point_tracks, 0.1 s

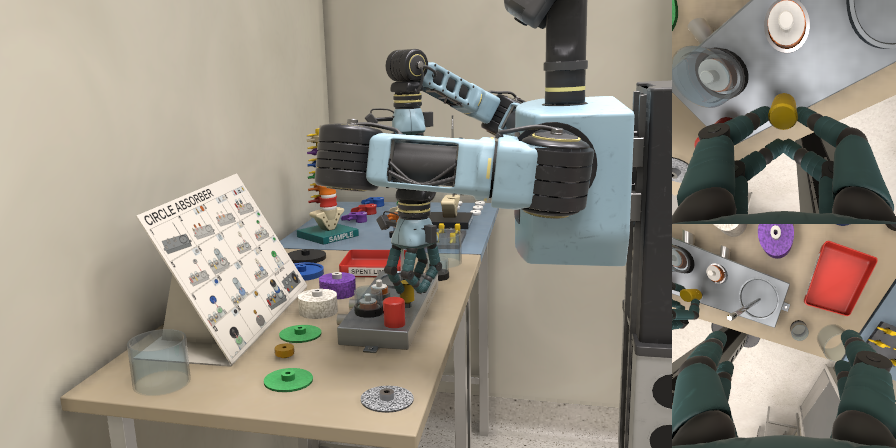R 158 -116 1503, 5 97 23, -6 -23 97, 112, tips 19 -66 131, 19 66 131, -19 66 131, -19 -66 131. L 148 117 1314, 3 98 21, 75 -16 64, 20, tips 19 17 130, 19 -19 131, -19 -5 126, -19 4 126. Base. Camera 506, -5 -97 -23
0: (406.9, 113.2, 1.476)
1: (413.2, 174.2, 1.439)
2: (403.6, 164.9, 1.567)
3: (0.019, -0.066, 0.131)
4: (0.019, 0.066, 0.131)
5: (-0.019, 0.066, 0.131)
6: (-0.019, -0.066, 0.131)
10: (413.2, 222.8, 1.288)
11: (420.7, 282.8, 1.327)
12: (406.2, 287.5, 1.301)
13: (0.019, 0.017, 0.130)
14: (0.019, -0.019, 0.131)
15: (-0.019, -0.005, 0.126)
16: (-0.019, 0.004, 0.126)
base: (0.000, 0.000, 0.000)

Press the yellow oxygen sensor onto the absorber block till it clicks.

0: (406.8, 113.2, 1.475)
1: (413.1, 174.2, 1.439)
2: (403.5, 164.9, 1.567)
10: (413.2, 226.3, 1.290)
11: (418.1, 286.9, 1.323)
12: (408.9, 289.9, 1.307)
13: (0.019, -0.011, 0.116)
14: (0.019, 0.026, 0.099)
15: (-0.019, 0.022, 0.106)
16: (-0.019, -0.022, 0.105)
